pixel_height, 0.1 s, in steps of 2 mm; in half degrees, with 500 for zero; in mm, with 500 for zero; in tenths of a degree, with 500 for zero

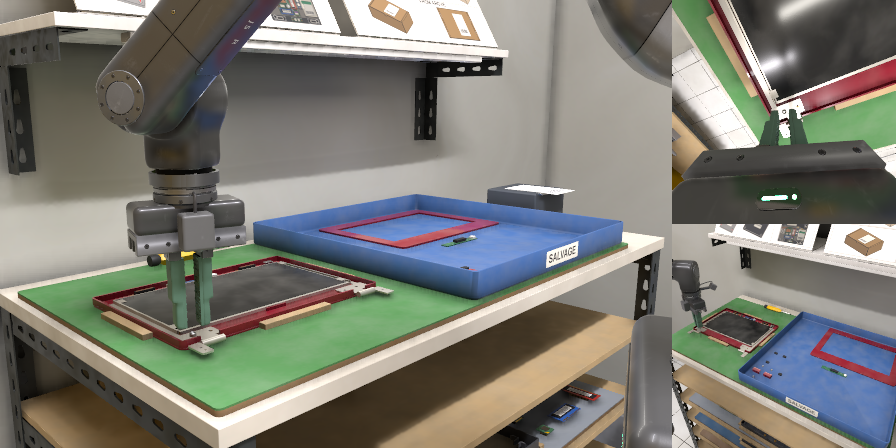R -152 224 646, 0 100 0, 89 0 47, 13. Base. Camera 1064, 0 20 98, 100 0 0

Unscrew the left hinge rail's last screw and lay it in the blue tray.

R191315418 B500500500
